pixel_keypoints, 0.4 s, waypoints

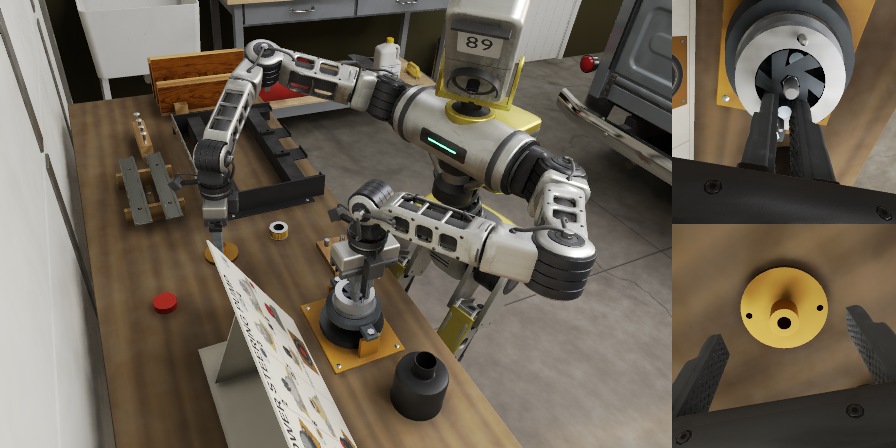R -260 28 1175, -6 78 62, -11 -63 77, 89. L 44 128 973, -6 78 63, 91 -21 36, 11. Base. Camera 828, 6 -78 -63

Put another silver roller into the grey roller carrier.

L528529501533597503512606498 B500500500
